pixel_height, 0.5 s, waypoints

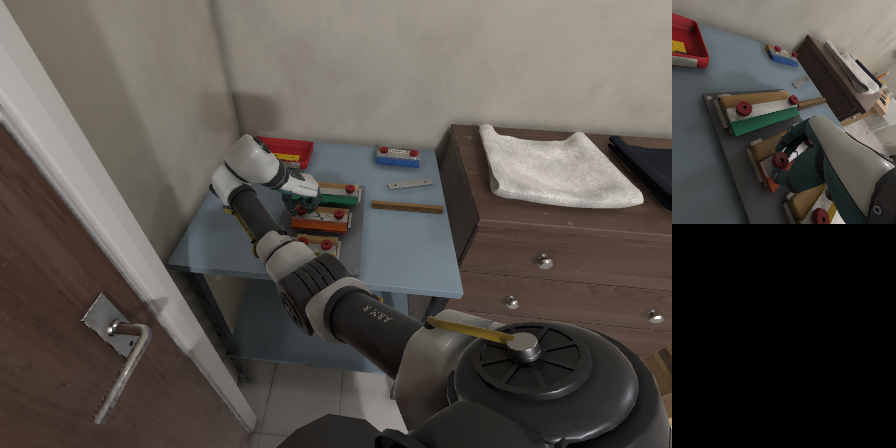R -77 553 591, -1 100 0, 88 0 48, 22, tips 14 28 125, 24 64 126, 6 64 126, -10 40 66, -21 39 59. Base. Head -39 44. Camera 611, 1 72 70, 100 -2 0

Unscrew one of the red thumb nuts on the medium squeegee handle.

R301208059500510499481t502521493i498490496m499489495r500500494l501500496 B500500500 E505502
